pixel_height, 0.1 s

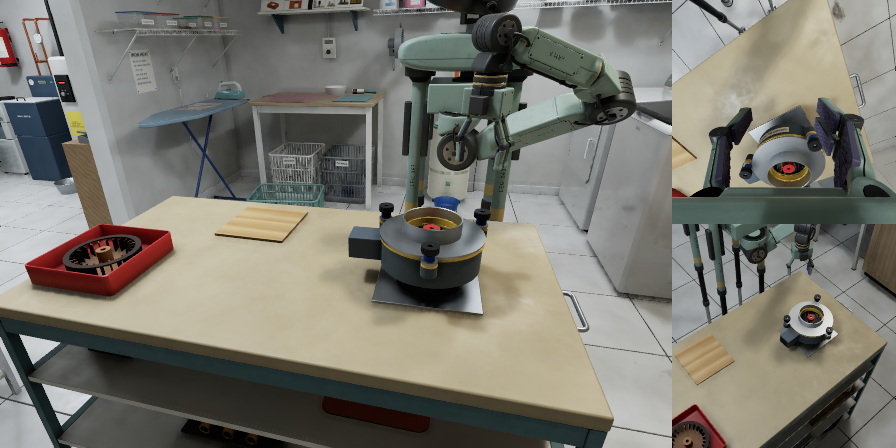R 304 247 845, 0 100 0, 72 0 -70, 80. Base. Camera 456, -1 42 91, 100 3 0

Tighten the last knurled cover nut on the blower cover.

done
